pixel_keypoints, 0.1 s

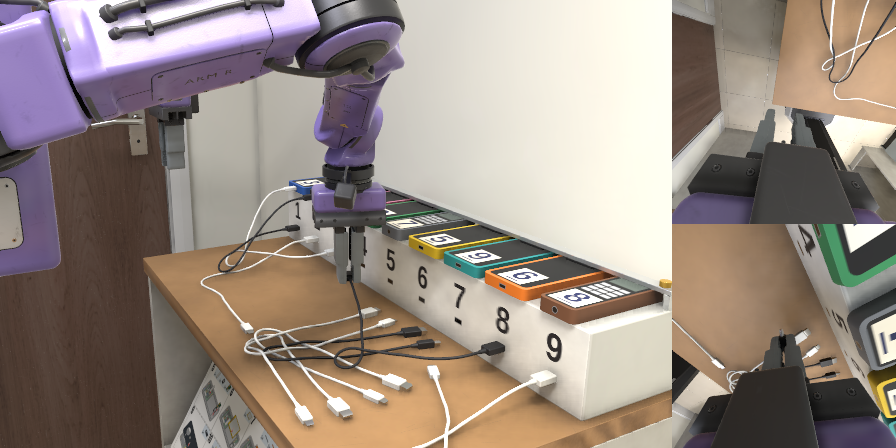R 18 67 958, 1 96 28, 99 -4 11, 8. L -276 -108 1163, 0 96 27, 46 24 -85, 26. Base. Camera 387, 0 -96 -27

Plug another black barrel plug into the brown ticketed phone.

R529419449522551453537552449 L333296500 B500500500
